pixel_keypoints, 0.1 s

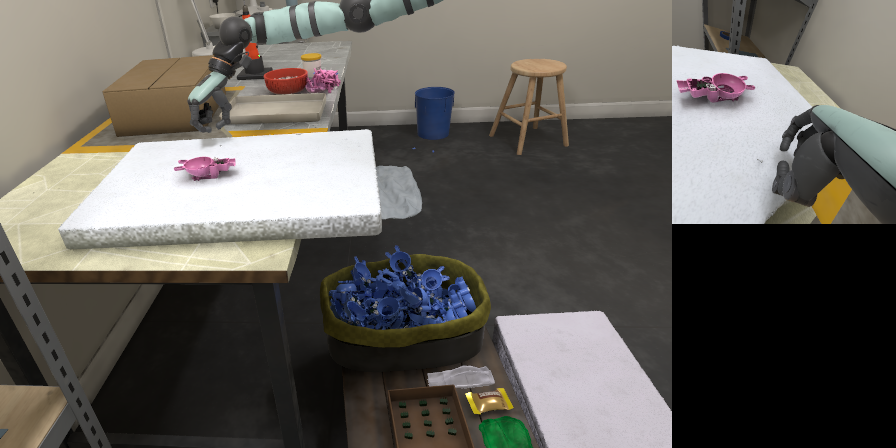R -295 -223 1200, 16 91 39, -85 33 -42, 5, tips 15 32 108, 22 60 110, 5 44 74, -11 40 66, -27 38 59. Base. Camera 1218, -7 -85 -52

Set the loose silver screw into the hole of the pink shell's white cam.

R365287501382360499375363501t500501500i500500500m500500500r500500500l500500500
